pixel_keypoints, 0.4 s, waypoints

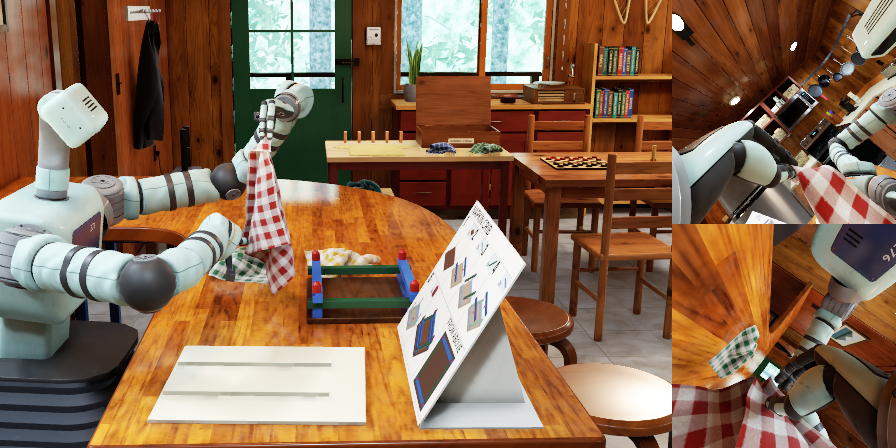R -205 33 1845, 58 6 81, -80 -14 58, 18, tips 13 24 105, 18 55 105, 3 55 105. L -147 -184 1780, -15 86 -50, 14 52 85, 0, tips 9 -35 104, 17 -40 104, 1 -42 105. Base. Camera 1626, 0 -97 -24

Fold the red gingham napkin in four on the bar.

R367519500411524501400520499t500500500i500499500m500501501 L439300500430371500428363500t508473486i498516492m502509495 B500500500
